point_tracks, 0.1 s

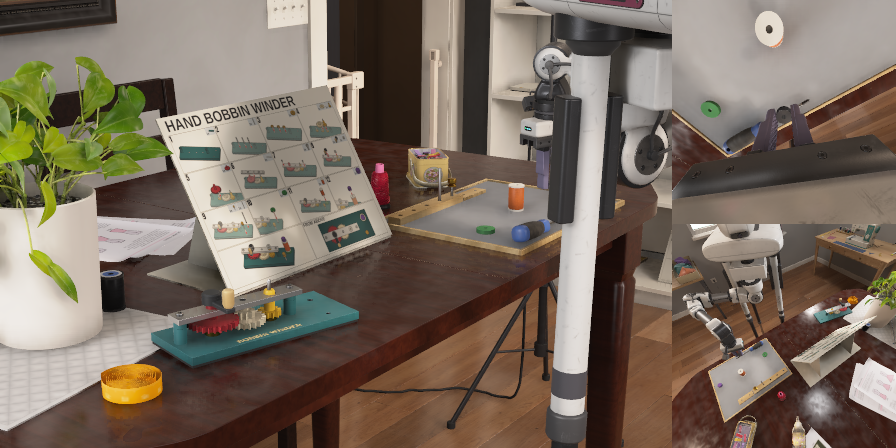R 398 -80 2092, 1 96 29, 84 -17 51, 20. Base. Camera 583, -1 -96 -27
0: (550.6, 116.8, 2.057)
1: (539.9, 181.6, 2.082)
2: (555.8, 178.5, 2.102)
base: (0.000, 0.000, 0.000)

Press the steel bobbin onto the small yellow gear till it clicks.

0: (534.6, 115.9, 2.018)
1: (528.5, 181.4, 2.046)
2: (535.9, 179.5, 2.058)
